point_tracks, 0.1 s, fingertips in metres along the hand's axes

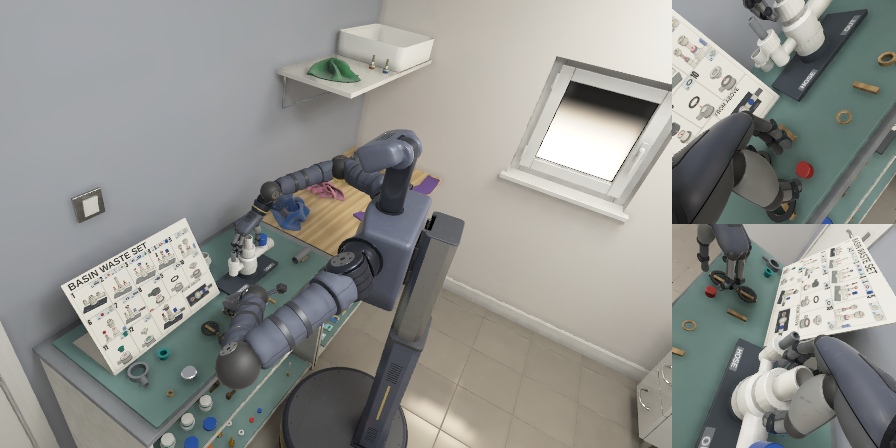R -321 84 1514, -14 81 57, -68 34 -65, 58, tips 15 10 124, 24 83 125, 7 83 125, -10 40 64, -22 40 58. L -306 305 1343, -15 81 57, 60 53 -59, 39, tips 15 -20 124, 24 -74 125, 6 -74 126, -10 -40 66, -21 -39 59. Base. Camera 1131, 14 -81 -57
0: (247.7, 219.3, 1.445)
1: (255.6, 242.0, 1.539)
2: (238.0, 250.1, 1.488)
3 thumb: (0.015, 0.010, 0.124)
4 index: (0.024, 0.083, 0.125)
5 middle: (0.007, 0.083, 0.125)
6 ring: (-0.010, 0.040, 0.064)
7 little: (-0.022, 0.040, 0.058)
10: (241.1, 290.8, 1.274)
11: (244.7, 323.3, 1.325)
12: (236.2, 311.3, 1.360)
13 thumb: (0.015, -0.020, 0.124)
14 index: (0.024, -0.074, 0.125)
15 middle: (0.006, -0.074, 0.126)
16 ring: (-0.010, -0.040, 0.066)
17 little: (-0.021, -0.039, 0.059)
base: (0.000, 0.000, 0.000)

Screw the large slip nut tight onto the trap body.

0: (247.5, 219.4, 1.445)
1: (252.6, 240.4, 1.545)
2: (240.6, 251.8, 1.483)
6 ring: (-0.010, 0.040, 0.065)
7 little: (-0.021, 0.040, 0.059)
10: (241.0, 290.8, 1.274)
11: (244.6, 323.4, 1.325)
12: (236.1, 311.2, 1.360)
14 index: (0.024, -0.073, 0.125)
